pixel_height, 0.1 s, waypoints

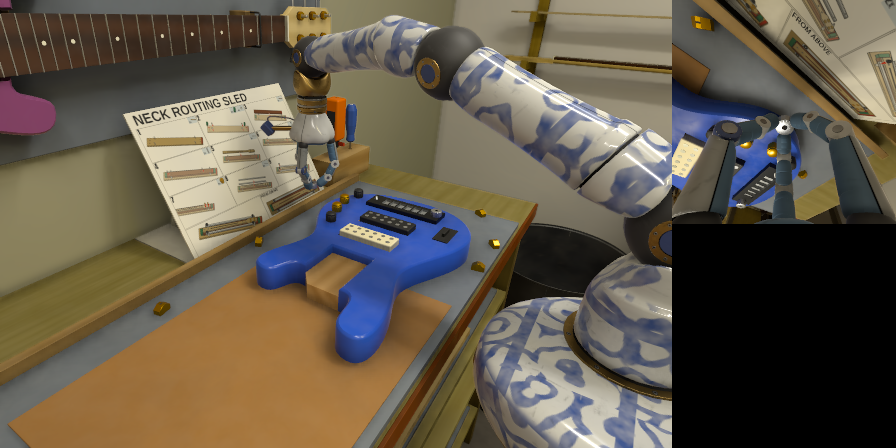R -42 355 900, 0 100 0, 41 -1 91, 17, tips 0 -15 146, 15 9 146, -15 8 146. Base. Camera 459, 1 45 89, 100 -3 0

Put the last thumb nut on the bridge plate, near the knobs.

R316169129499414500486t500505498i493496496m507497497 B500501500
